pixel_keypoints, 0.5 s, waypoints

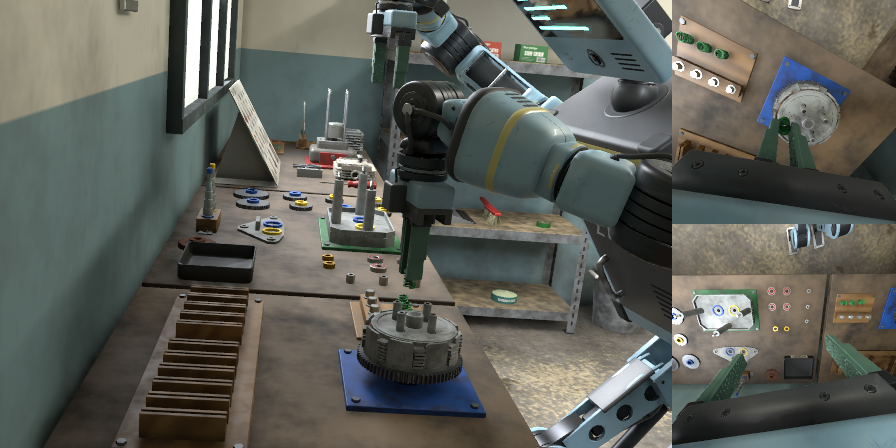R 95 -264 1418, -8 97 24, 27 25 -93, 110. L 99 57 1020, -9 96 25, 26 26 -93, 15. Base. Camera 434, 8 -97 -24

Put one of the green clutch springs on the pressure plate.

R557182500 L579450437568596444566587433 B500500500
